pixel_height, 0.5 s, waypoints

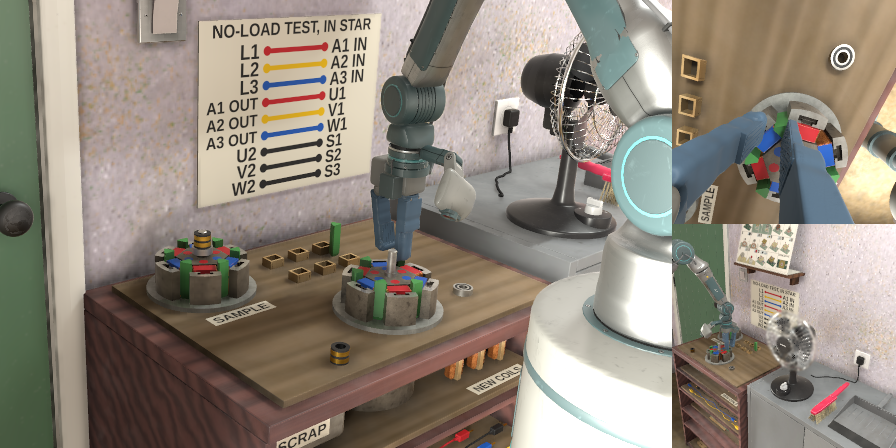R 134 512 1318, 1 100 0, 68 0 -74, 21. Camera 604, 2 34 94, 100 -6 0

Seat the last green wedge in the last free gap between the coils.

R373228102500500500505
